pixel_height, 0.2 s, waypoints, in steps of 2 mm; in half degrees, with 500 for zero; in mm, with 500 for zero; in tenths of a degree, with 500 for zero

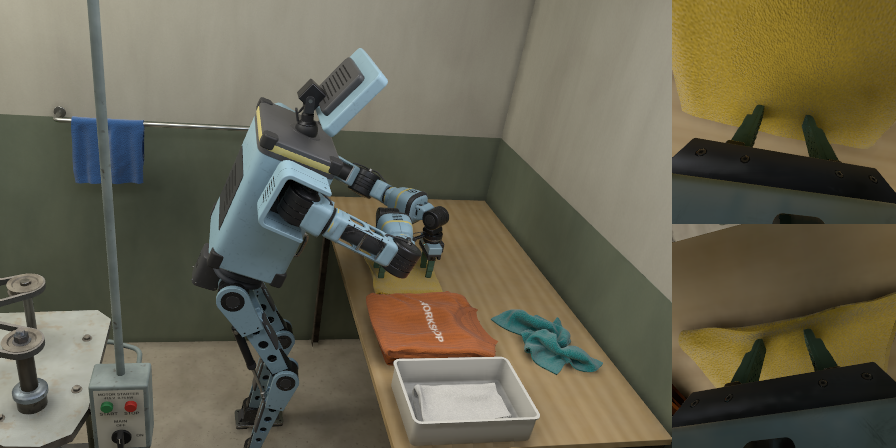R 277 1162 1849, 0 100 1, -19 -1 98, 54. L 448 1162 1880, 1 100 -1, -16 1 99, 54. Base. Camera 1981, 5 47 88, 99 -11 0

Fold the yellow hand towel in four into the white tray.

R378269408500500500495 L425269408501500499495 B500500500
